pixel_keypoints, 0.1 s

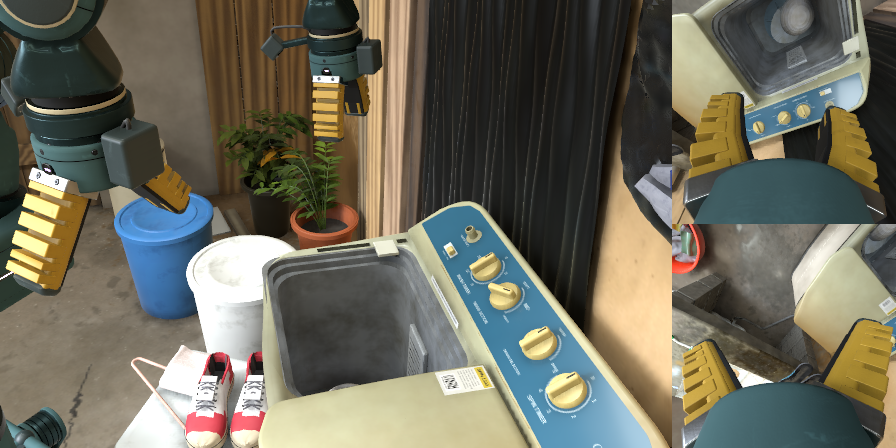R -171 16 488, 1 85 53, 52 -46 72, 87. L 11 -139 854, 11 85 52, 40 -52 76, 63. Camera 1431, -1 -85 -53

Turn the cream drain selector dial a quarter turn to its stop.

R242307500 L517250477539365475524402480
